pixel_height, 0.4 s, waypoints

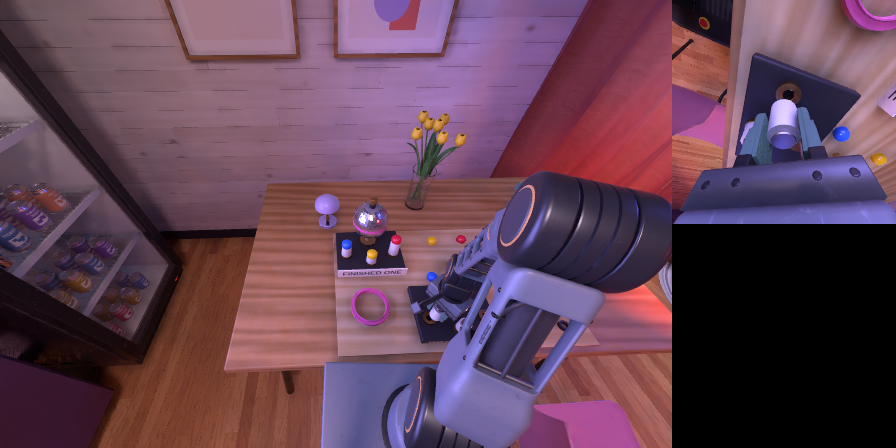R 289 668 300, 0 100 0, -54 0 84, 33. Base. Camera 776, 0 73 68, 100 0 0

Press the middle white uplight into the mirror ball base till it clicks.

R437309104500500500469 B500500500
